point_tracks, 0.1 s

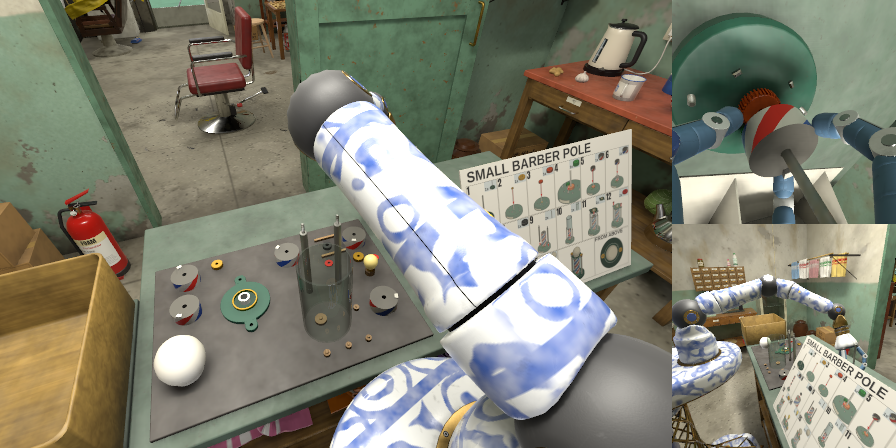R 184 -92 846, 47 52 71, 81 -58 -12, 58, tips 0 -44 146, 29 17 146, -29 16 146. Base. Camera 589, -1 -75 -66
0: (391.4, 154.6, 0.761)
1: (395.4, 195.5, 0.850)
2: (421.3, 177.3, 0.841)
3: (0.000, -0.044, 0.146)
4: (0.029, 0.017, 0.146)
5: (-0.029, 0.016, 0.146)
base: (0.000, 0.000, 0.000)

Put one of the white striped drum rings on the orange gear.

0: (390.3, 161.7, 0.773)
1: (397.1, 199.6, 0.862)
2: (417.6, 185.0, 0.854)
4: (0.023, 0.013, 0.144)
5: (-0.022, 0.014, 0.144)
